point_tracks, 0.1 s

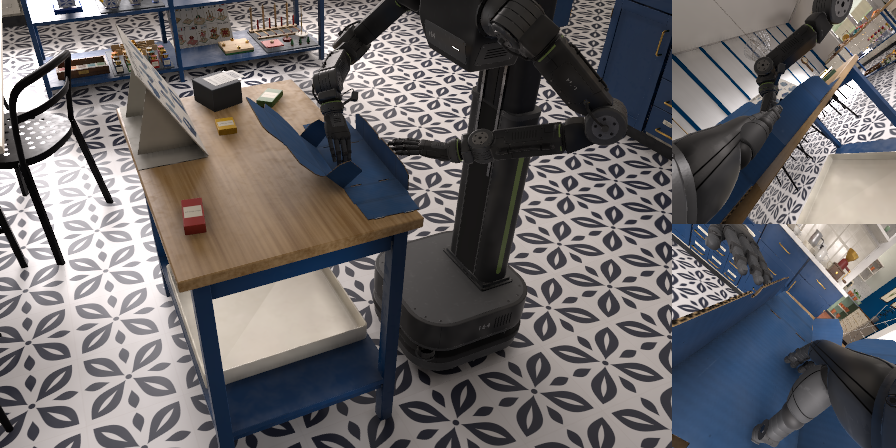R 16 -191 1725, -1 82 57, 29 54 -79, 81, tips 14 -9 103, 17 89 104, 4 91 105, -11 90 102, -23 88 85. L 210 -161 1699, -53 58 62, 80 59 13, 25, tips 46 -87 63, 22 -121 81, 3 -128 86, -18 -119 85, -34 -102 73. Base. Camera 1651, 0 -81 -59
0: (341.5, 114.3, 1.657)
1: (335.7, 146.1, 1.764)
2: (346.4, 162.6, 1.685)
3: (0.014, -0.009, 0.103)
4: (0.017, 0.089, 0.104)
5: (0.004, 0.091, 0.105)
6: (-0.011, 0.090, 0.102)
7: (-0.023, 0.088, 0.085)
10: (439.8, 134.7, 1.625)
11: (418.2, 168.9, 1.702)
12: (405.5, 159.1, 1.696)
13: (0.046, -0.087, 0.063)
14: (0.022, -0.121, 0.081)
15: (0.003, -0.128, 0.086)
16: (-0.018, -0.119, 0.085)
17: (-0.034, -0.102, 0.073)
base: (0.000, 0.000, 0.000)

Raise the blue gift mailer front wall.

0: (342.3, 117.8, 1.662)
1: (337.0, 149.2, 1.767)
2: (347.0, 164.9, 1.697)
3: (0.014, -0.007, 0.103)
5: (0.008, 0.085, 0.107)
7: (-0.024, 0.089, 0.086)
10: (444.9, 136.0, 1.629)
11: (422.9, 170.0, 1.705)
12: (410.3, 160.2, 1.699)
16: (-0.018, -0.120, 0.084)
17: (-0.034, -0.103, 0.071)
